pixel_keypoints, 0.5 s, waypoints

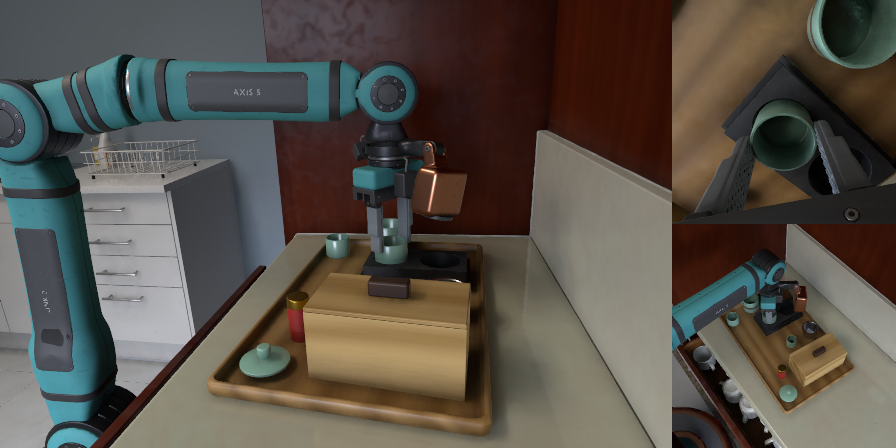R 87 25 712, 6 95 30, 77 -24 59, 51. Camera 311, -6 -95 -30

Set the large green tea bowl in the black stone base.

R552425507539544509568527505
